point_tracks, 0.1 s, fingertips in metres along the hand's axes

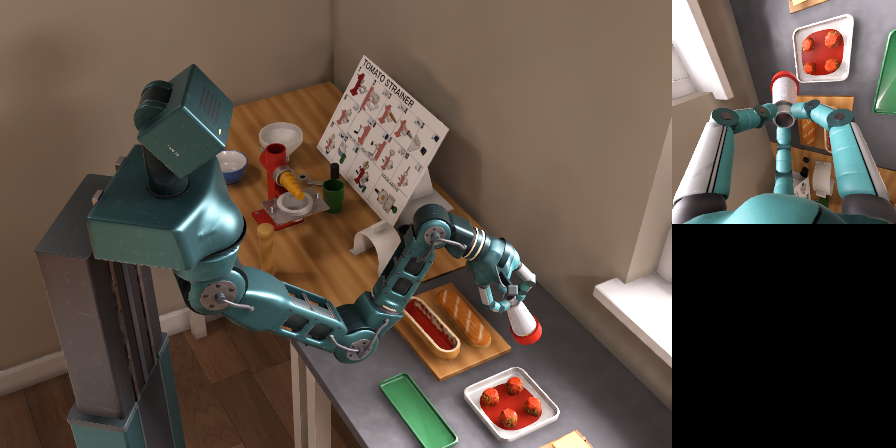R 332 138 1727, 42 62 66, -89 15 43, 19, tips 0 -17 151, 16 9 150, -16 9 150. Base. Camera 2335, 0 -78 -63
0: (489.4, 257.5, 1.648)
1: (518.8, 293.9, 1.719)
2: (498.9, 296.2, 1.735)
3 thumb: (0.000, -0.017, 0.151)
4 index: (0.016, 0.009, 0.150)
5 middle: (-0.016, 0.009, 0.150)
base: (0.000, 0.000, 0.000)

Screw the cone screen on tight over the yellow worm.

0: (489.1, 257.5, 1.647)
1: (521.9, 293.4, 1.715)
2: (495.5, 296.4, 1.738)
3 thumb: (0.000, 0.018, 0.126)
4 index: (-0.025, -0.014, 0.114)
5 middle: (0.024, -0.014, 0.113)
base: (0.000, 0.000, 0.121)
